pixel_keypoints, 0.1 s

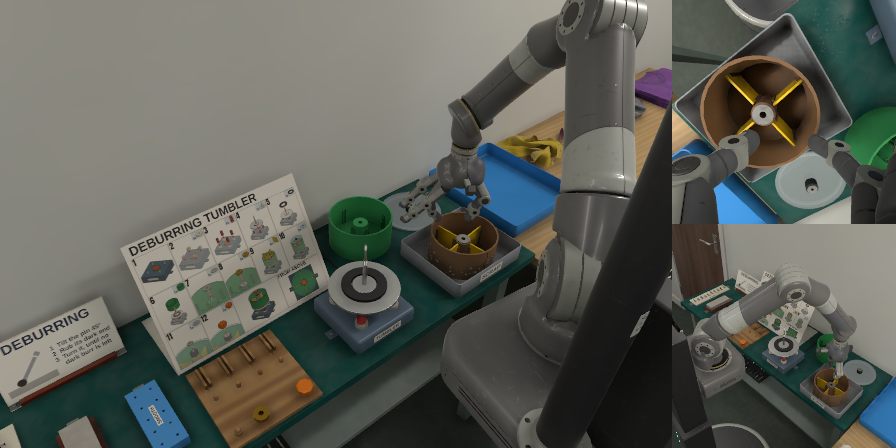R 293 -25 1390, 0 78 63, -100 0 0, 55, tips 0 -40 175, 30 124 158, 0 38 178, -30 122 159. Base. Camera 1812, -1 -77 -64

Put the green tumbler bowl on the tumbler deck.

R598414505609474505577475504t500500500i500501499m500500500r500503498 B500500500
